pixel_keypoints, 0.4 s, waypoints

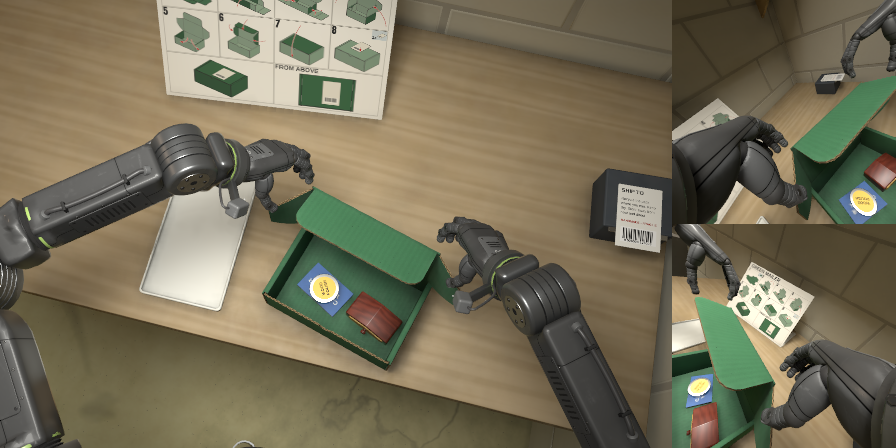R 160 50 1001, -32 31 89, -9 -95 30, 52, tips 13 7 105, 18 71 105, 3 71 106, -10 72 102, -23 74 92. L -68 -48 1032, 24 50 83, -72 66 -19, 53, tips 12 -6 104, 18 -72 105, 3 -72 105, -10 -73 102, -23 -75 92. Base. Camera 2043, 0 -32 -95

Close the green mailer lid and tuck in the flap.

R645504500620588500597517499t500500500i500500500m500500500r500500500l500500500 L444371499435462505484432498t500500500i500500500m500500500r500500500l500499500 B500500500
